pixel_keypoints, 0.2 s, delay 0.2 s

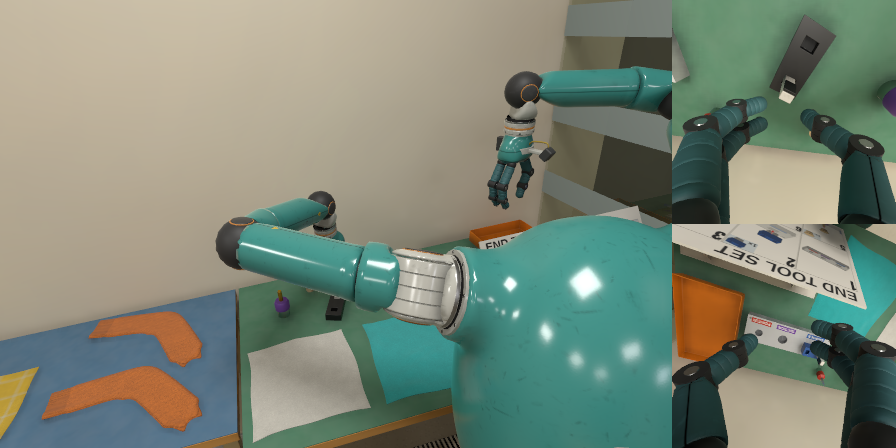R 401 -63 910, 9 88 46, -82 33 -47, 52, tips 0 -35 145, 12 35 147, -12 34 146. L -6 139 1118, 14 79 60, -95 28 -15, 33, tips 0 25 145, 12 -25 147, -12 -24 147. Base. Camera 1535, -10 -88 -46

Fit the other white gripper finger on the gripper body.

R679382500683450502662466498t500500500i500500500m500499500 L492539513490589513505583512t500500500i500500500m500500500 B500500500
